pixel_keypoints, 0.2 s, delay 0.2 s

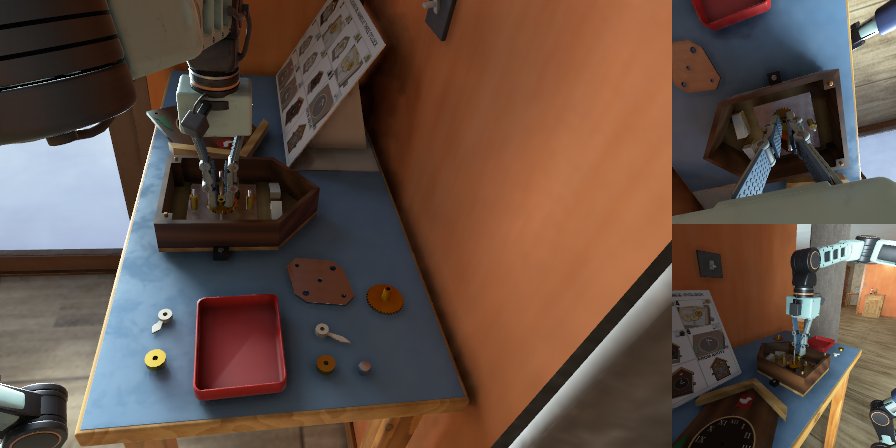R -183 -49 726, -12 74 66, -98 1 -19, 11. Camera 540, 13 -74 -66

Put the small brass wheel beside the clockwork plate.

R378280422390395430376395432
